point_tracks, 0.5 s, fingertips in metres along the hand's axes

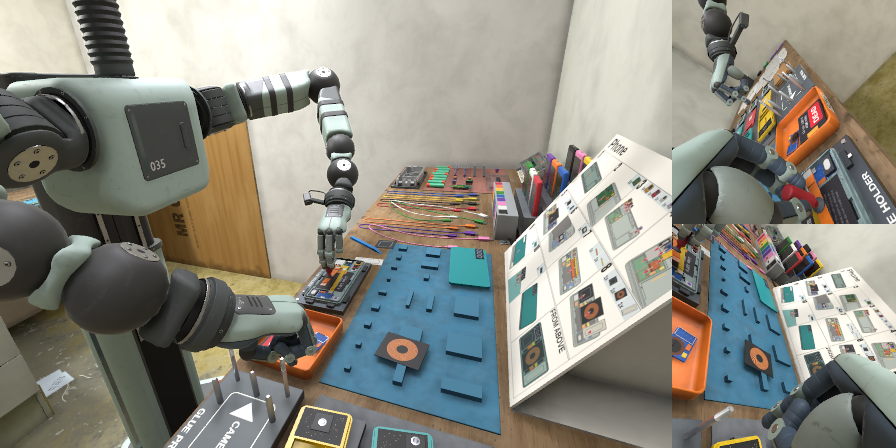R -52 157 384, 25 86 45, 85 -42 32, 0, tips 18 37 68, 15 39 104, 5 36 63, -9 34 56. L -13 77 669, 3 99 13, 21 -13 97, 5, tips 12 -31 105, 20 -49 105, 5 -47 105, -9 -36 47. Base. Camera 381, -6 -92 -38
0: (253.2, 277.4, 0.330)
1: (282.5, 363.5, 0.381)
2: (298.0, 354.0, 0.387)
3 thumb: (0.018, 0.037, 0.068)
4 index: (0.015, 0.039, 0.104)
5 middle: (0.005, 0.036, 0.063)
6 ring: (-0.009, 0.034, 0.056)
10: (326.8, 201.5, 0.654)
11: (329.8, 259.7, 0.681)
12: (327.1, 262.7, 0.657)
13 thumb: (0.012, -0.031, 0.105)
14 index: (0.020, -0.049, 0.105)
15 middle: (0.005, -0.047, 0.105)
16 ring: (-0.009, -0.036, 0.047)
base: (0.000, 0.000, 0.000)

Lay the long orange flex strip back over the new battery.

0: (253.0, 277.6, 0.330)
1: (282.4, 363.7, 0.381)
2: (297.9, 354.2, 0.387)
4 index: (0.015, 0.040, 0.105)
6 ring: (-0.009, 0.033, 0.057)
10: (323.8, 204.9, 0.635)
11: (328.7, 261.6, 0.675)
12: (326.4, 265.5, 0.657)
13 thumb: (0.013, -0.039, 0.103)
14 index: (0.019, -0.042, 0.103)
15 middle: (0.005, -0.044, 0.104)
base: (0.000, 0.000, 0.001)
